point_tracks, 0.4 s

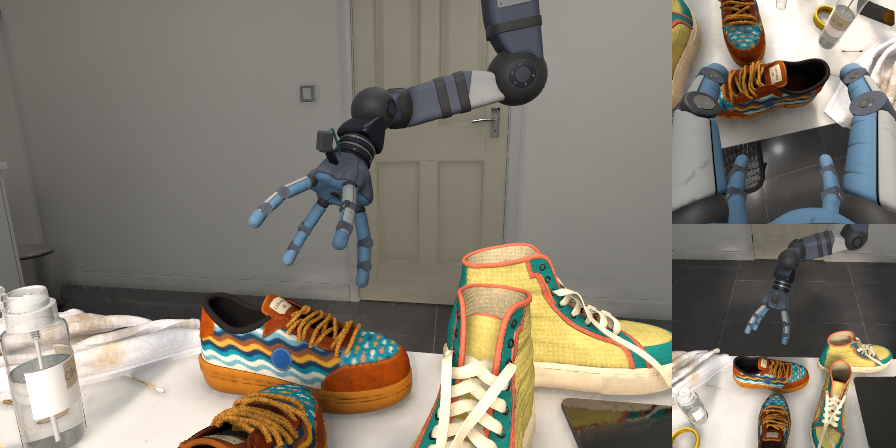R -33 35 637, -37 85 -37, -45 19 87, 150, tips 0 -86 146, 86 0 146, 0 87 146, -87 0 146. Base. Camera 1073, -4 -97 -23
0: (342.4, 177.2, 0.681)
1: (339.2, 238.8, 0.562)
2: (288.5, 256.4, 0.711)
3: (0.000, -0.086, 0.146)
4: (0.086, 0.000, 0.146)
5: (0.000, 0.087, 0.146)
6: (-0.087, 0.000, 0.146)
base: (0.000, 0.000, 0.000)

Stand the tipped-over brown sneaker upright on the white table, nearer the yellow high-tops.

0: (345.5, 159.1, 0.685)
1: (336.2, 216.4, 0.567)
2: (292.3, 237.9, 0.719)
3: (0.000, -0.086, 0.147)
5: (0.000, 0.086, 0.147)
6: (-0.086, 0.000, 0.147)
